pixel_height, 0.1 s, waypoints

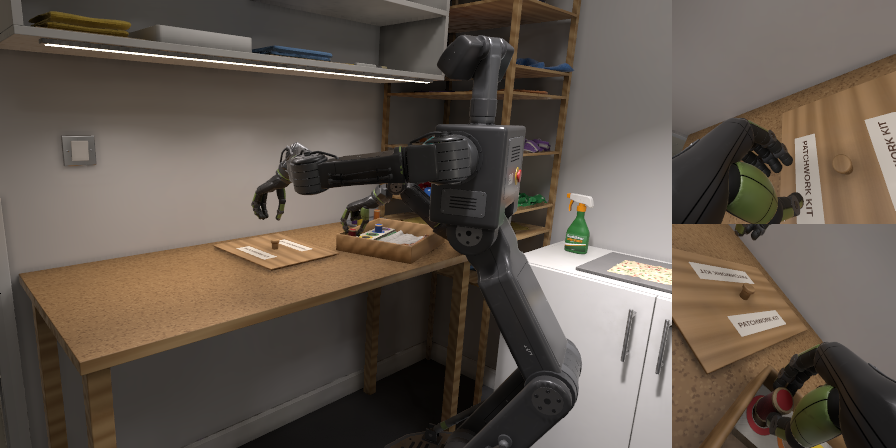R 69 386 1613, -16 98 6, -93 -18 33, 23, tips 15 28 124, 24 66 125, 6 66 125, -10 43 56, -22 42 51. L -195 317 1511, 0 100 0, 91 0 -42, 31, tips 15 -24 124, 21 -70 125, 4 -70 126, -13 -70 122, -27 -72 109. Base. Camera 453, 1 22 98, 100 -3 0

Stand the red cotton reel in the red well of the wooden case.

R352231064500500500485t501514496i499494498m500492497r500500500l501499501 L270214136500500501500t500500500i500500500m500500500r500500500l500500500 B500500500
